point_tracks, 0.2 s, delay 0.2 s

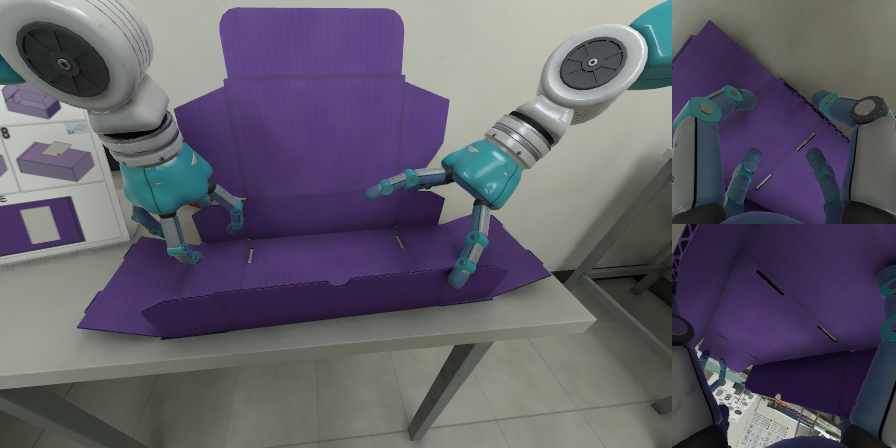R 109 10 336, -59 69 42, 10 58 -81, 126, tips 0 -92 110, 87 0 113, 0 89 112, -89 0 113. L -182 8 346, -4 63 78, -13 -77 62, 66, tips 0 40 123, 40 0 123, 0 -40 123, -39 0 123. Base. Head -6 38. Camera 273, 0 -79 -62
0: (496.9, 157.8, 0.286)
1: (401.3, 202.0, 0.396)
2: (442.6, 271.5, 0.277)
3: (0.000, -0.092, 0.110)
4: (0.087, 0.000, 0.113)
5: (0.000, 0.089, 0.112)
6: (-0.089, 0.000, 0.113)
10: (154.3, 154.3, 0.253)
11: (205.5, 205.5, 0.373)
12: (193.0, 256.1, 0.319)
13: (0.000, 0.040, 0.123)
14: (0.040, 0.000, 0.123)
15: (0.000, -0.040, 0.123)
16: (-0.039, 0.000, 0.123)
base: (0.000, 0.000, 0.000)
head: (-0.103, 0.663)

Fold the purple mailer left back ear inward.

0: (496.0, 164.0, 0.291)
1: (400.6, 205.4, 0.399)
2: (441.9, 275.2, 0.281)
3: (0.000, -0.090, 0.112)
4: (0.089, 0.000, 0.112)
5: (0.000, 0.088, 0.112)
6: (-0.089, 0.000, 0.112)
10: (169.6, 156.6, 0.233)
11: (218.4, 219.5, 0.348)
12: (203.6, 272.6, 0.287)
16: (-0.040, 0.000, 0.123)
